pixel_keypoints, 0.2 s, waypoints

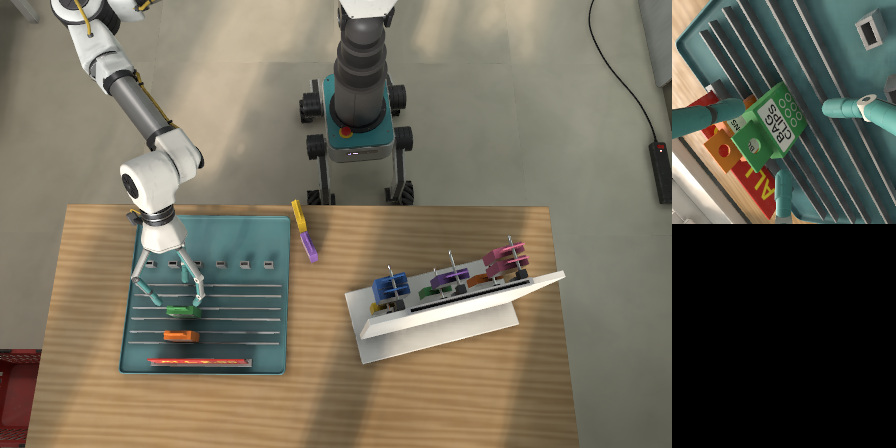R -330 146 1063, 0 78 62, 87 -31 39, 74, tips 0 -43 199, 37 21 199, -38 21 200. Base. Camera 1139, 0 -30 -95

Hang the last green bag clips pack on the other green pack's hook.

R335547507323622506369597508t500500500i500500500m500500500 B500500500
